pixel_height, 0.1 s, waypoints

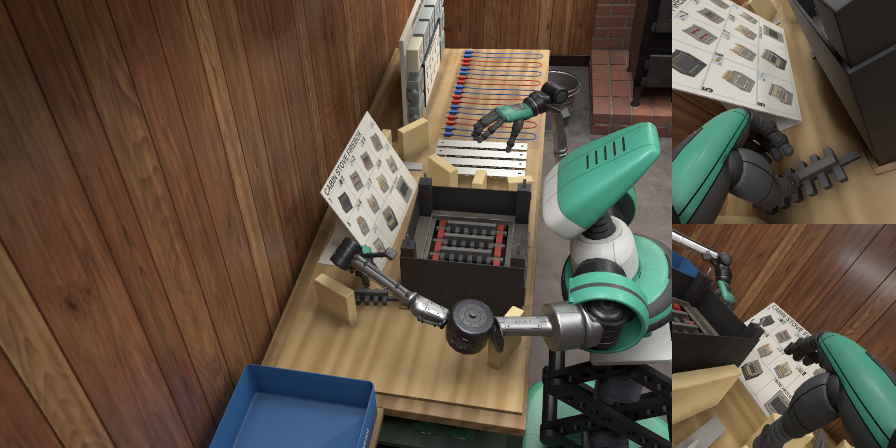R 331 1121 1672, -54 82 -20, -77 -57 -27, 96, tips 15 -12 123, 21 106 124, 4 106 125, -13 107 122, -28 104 102. L -57 1268 1315, 6 100 3, -11 4 -99, 22, tips 14 -28 124, 21 -64 125, 4 -66 125, -13 -67 122, -27 -65 109. Base. Camera 1360, -7 63 77, 99 11 0

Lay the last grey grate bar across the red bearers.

R493143238500500500500t500500500i500500500 L361279082501508497499t500500500i500500500m500500500l500498500 B500500500
